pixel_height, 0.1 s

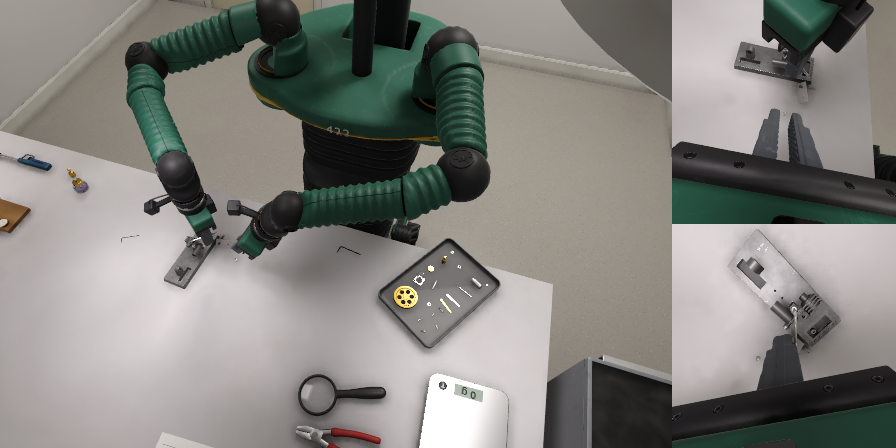R -323 916 575, 0 100 -1, -57 0 82, 0. L -224 859 525, -52 82 23, 41 0 91, 14. Base. Camera 985, 0 83 56, 100 0 0

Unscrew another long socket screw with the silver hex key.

R206234079500501500501 L239243126 B500500500
